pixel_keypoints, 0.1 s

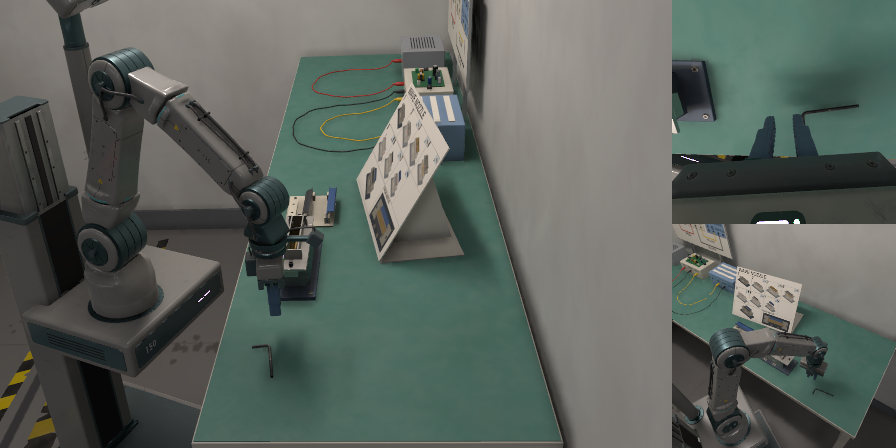R -115 153 1440, 5 87 50, 7 49 -87, 21. Base. Camera 909, -5 -87 -49

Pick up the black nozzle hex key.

R431551492432624491441641493 B500500500
